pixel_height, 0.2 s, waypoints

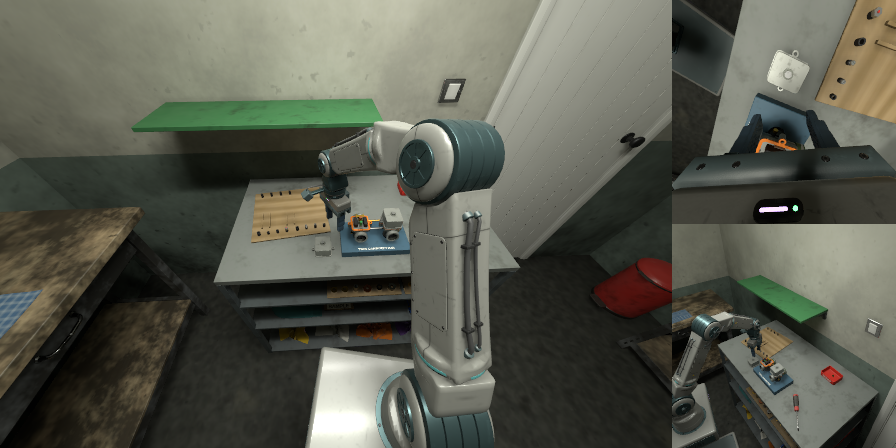R -4 536 530, 0 100 0, -53 0 85, 58. Camera 672, 0 72 69, 100 0 0

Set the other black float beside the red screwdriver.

R342216147499460500500
